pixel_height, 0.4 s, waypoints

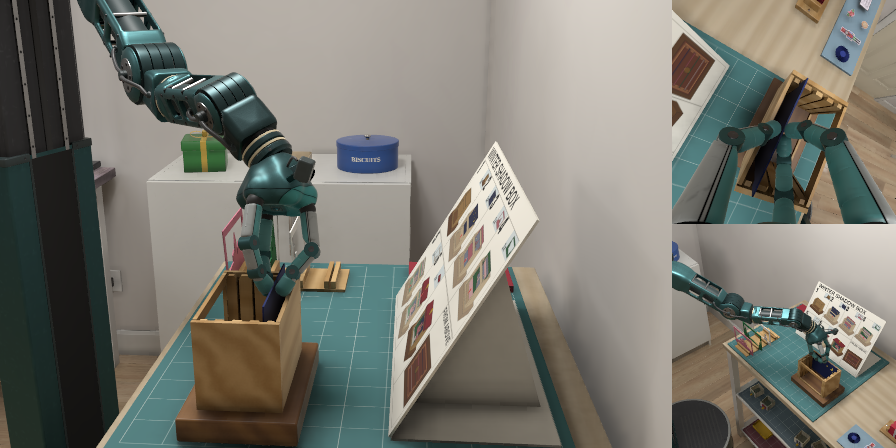R -82 340 874, -5 86 -50, -99 0 10, 6, tips 0 -13 153, 9 5 150, -9 5 152. Camera 503, 0 29 96, 100 1 0

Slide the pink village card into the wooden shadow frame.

R270266184500500500527t500489500i513508502m487508501
